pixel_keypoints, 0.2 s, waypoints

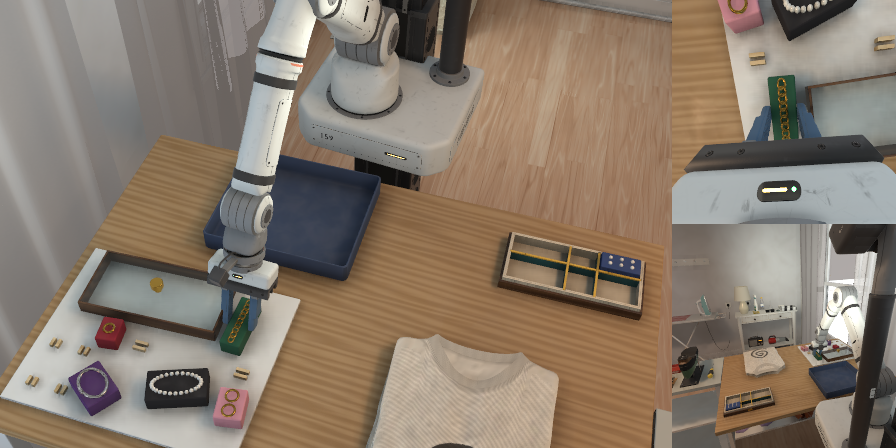R -168 166 1454, -11 85 52, -95 -24 20, 37. Base. Camera 1248, 0 -66 -75

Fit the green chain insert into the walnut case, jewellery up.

R416537487428627489400617487 B500500500
